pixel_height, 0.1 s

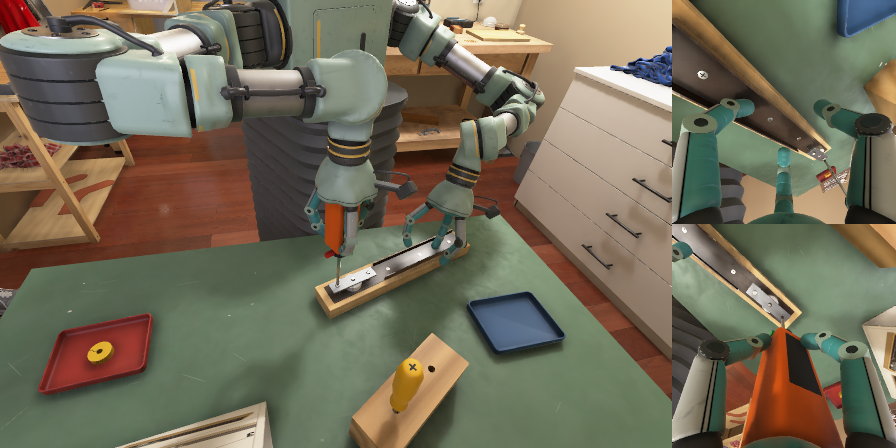R 25 376 395, -1 100 -4, -75 -3 -66, 39, tips 0 -24 144, 23 17 145, -28 11 145. L 224 493 492, -25 91 -33, 40 -21 -89, 76, tips 0 46 146, 40 -23 147, -40 -23 147. Base. Camera 558, 3 66 75, 100 -4 0

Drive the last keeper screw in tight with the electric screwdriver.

R341235183500501500485t500521490i471484484m534484481 L428248058500500501513t500499499i517490501m500500500 B500500500
